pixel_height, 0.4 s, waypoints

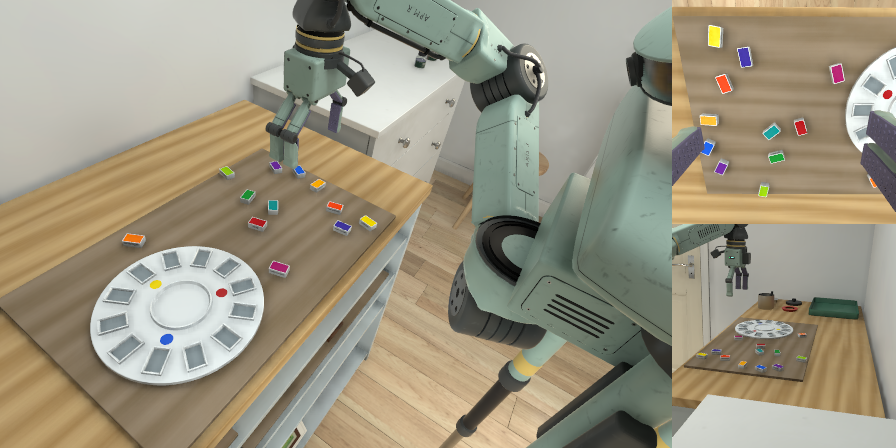R -1 328 537, 0 100 0, -56 0 -83, 120. Base. Camera 543, 8 67 74, 99 -12 0

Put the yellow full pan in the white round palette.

R320149204500503500460
